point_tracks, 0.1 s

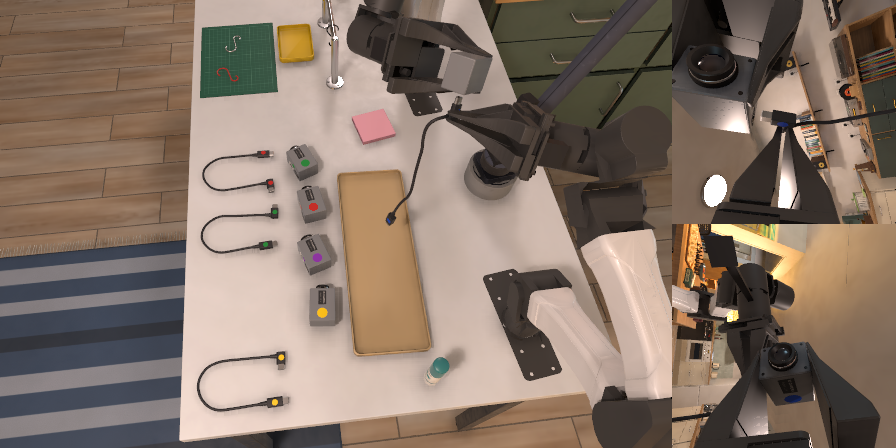R 189 -202 659, 60 49 -63, 19 -86 -48, 45. L 156 -139 642, -98 -18 -4, -17 86 47, 6. Camera 859, 1 -49 -87
0: (413.2, 47.6, 0.735)
1: (468.4, 95.1, 0.675)
2: (484.4, 46.6, 0.644)
10: (544.1, 133.5, 0.647)
11: (452.1, 125.9, 0.648)
12: (457.8, 106.9, 0.636)

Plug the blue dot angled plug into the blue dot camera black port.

0: (413.3, 47.8, 0.735)
1: (469.8, 91.5, 0.672)
2: (483.2, 50.7, 0.646)
10: (545.2, 132.7, 0.644)
11: (453.4, 122.7, 0.644)
12: (458.0, 107.7, 0.634)
